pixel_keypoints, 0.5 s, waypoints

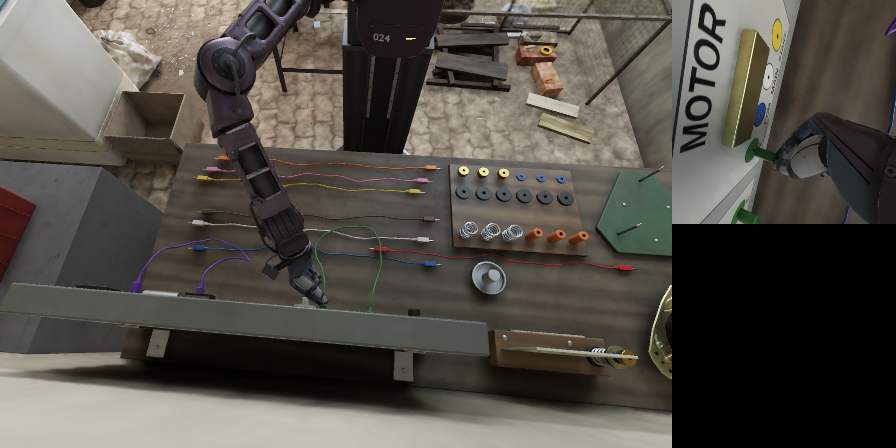R -31 161 661, 67 73 14, -48 28 83, 0, tips 10 34 104, 14 47 106, 6 37 61, -8 34 54, -18 33 49. Base. Camera 739, -3 -36 -93

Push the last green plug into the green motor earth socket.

R444560492486620488481621496t503509498i501490497m500500496r500500497l500500498 B500500500
